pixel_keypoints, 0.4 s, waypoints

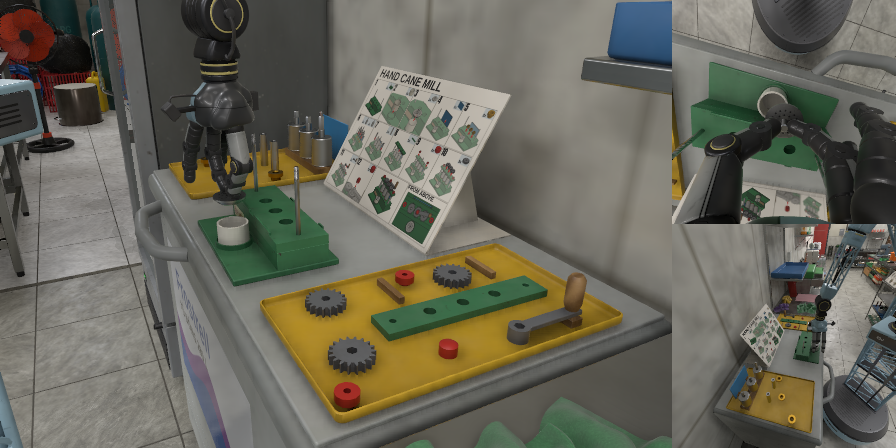R -187 -71 953, 0 92 40, -61 -32 72, 6, tips 0 -15 175, 30 95 176, 0 14 177, -30 98 175. Base. Camera 1286, 0 -92 -39

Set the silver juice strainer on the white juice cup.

R389359488397465489392460485t500512495i500500500m500480490r500500500 B500500500
